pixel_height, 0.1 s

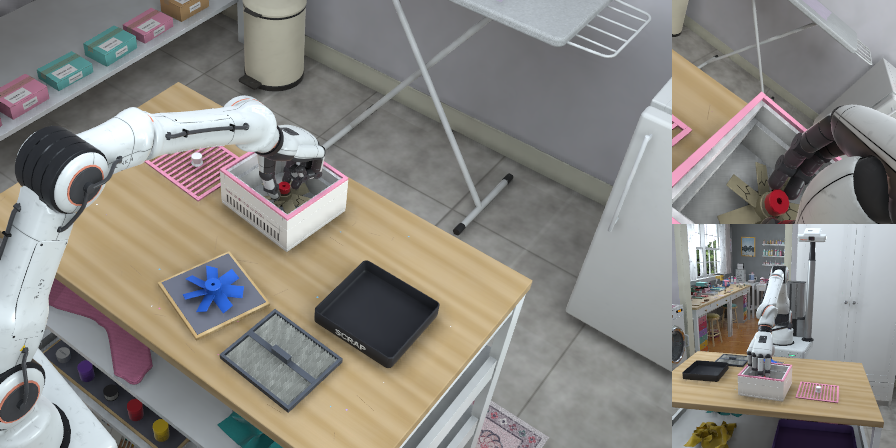R -41 1249 1329, -1 100 0, 61 1 79, 30, tips 21 41 177, 33 92 178, 9 93 178, -14 57 94, -30 55 85. Base. Camera 1318, 4 71 70, 100 -6 0

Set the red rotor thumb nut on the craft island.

R282183070500520498499t500500500i500500500m500500500r500500499l500500499 B500500500
